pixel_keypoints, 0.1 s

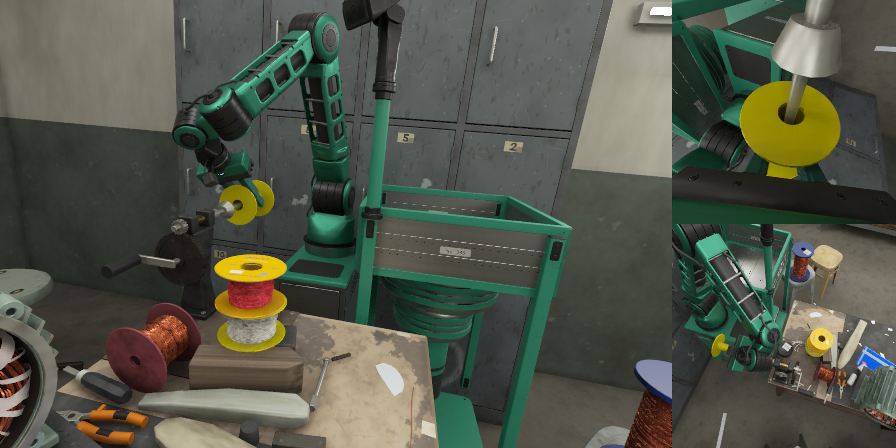R -232 -59 952, 29 54 79, -96 17 24, 33. Camera 392, 8 -97 -25

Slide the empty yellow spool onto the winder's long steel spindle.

R388429467415471474410473466
